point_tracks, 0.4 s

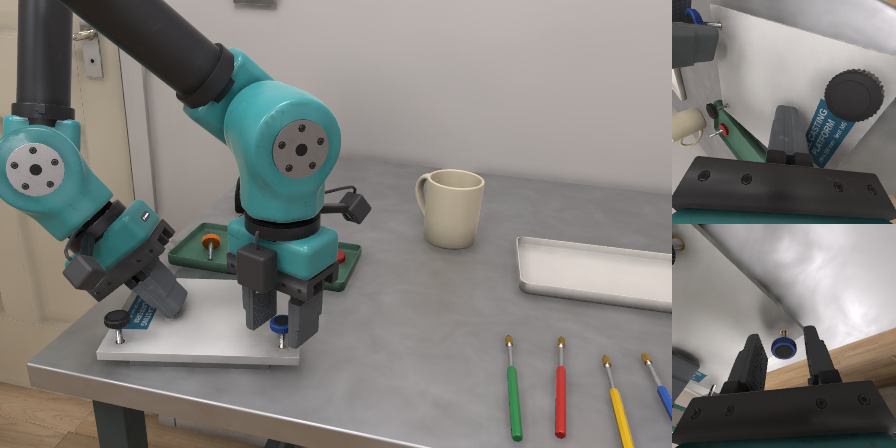R -53 95 619, -4 91 42, 84 26 -48, 42. L -180 81 680, 62 72 31, -78 56 26, 0. Camera 396, 3 -91 -41
0: (281.7, 207.8, 0.569)
1: (257.2, 308.7, 0.634)
2: (306.4, 329.4, 0.604)
10: (88.3, 218.2, 0.642)
11: (163.6, 302.5, 0.682)
12: (176.8, 292.8, 0.677)

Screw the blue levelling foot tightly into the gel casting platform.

0: (271.4, 149.2, 0.534)
1: (249.2, 262.9, 0.599)
2: (301.1, 281.5, 0.569)
10: (78.9, 146.3, 0.628)
11: (155.7, 237.4, 0.668)
12: (169.1, 227.0, 0.663)
